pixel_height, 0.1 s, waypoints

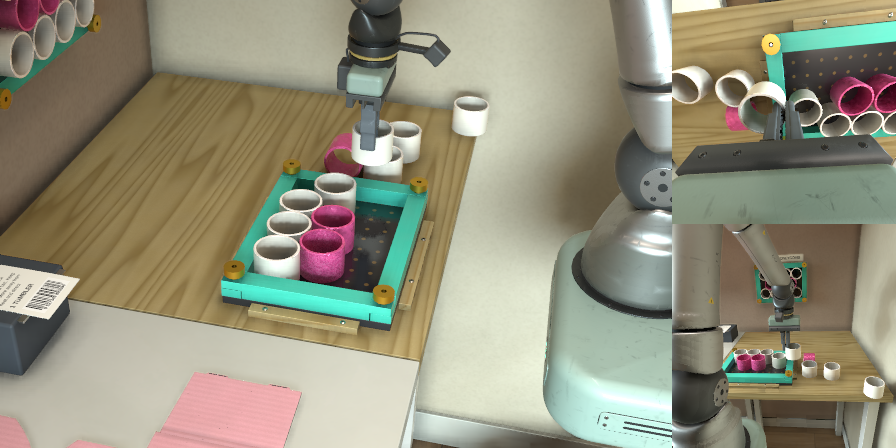R 63 633 1167, 0 100 0, -23 0 -97, 4. Camera 747, 1 55 83, 100 -3 0

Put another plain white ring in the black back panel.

R382164109500500500496
